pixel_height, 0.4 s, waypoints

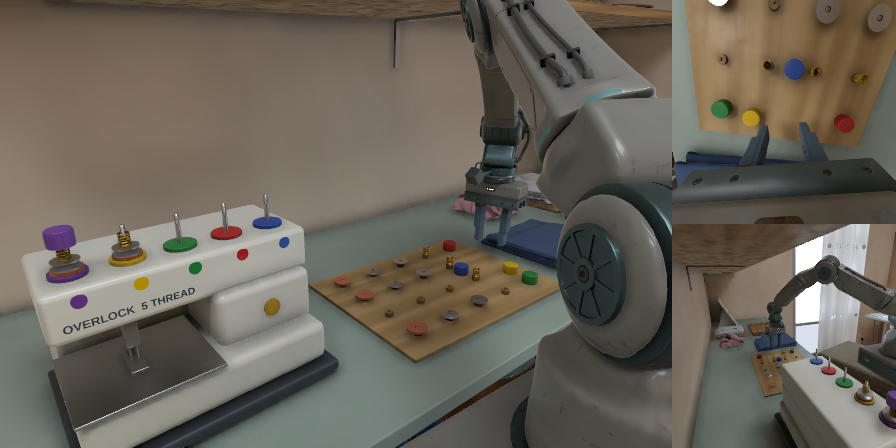R 315 346 876, -1 100 1, -73 -1 68, 40. Base. Camera 418, -1 34 94, 100 2 0

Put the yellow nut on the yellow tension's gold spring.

R511247060500473500500 B500500500
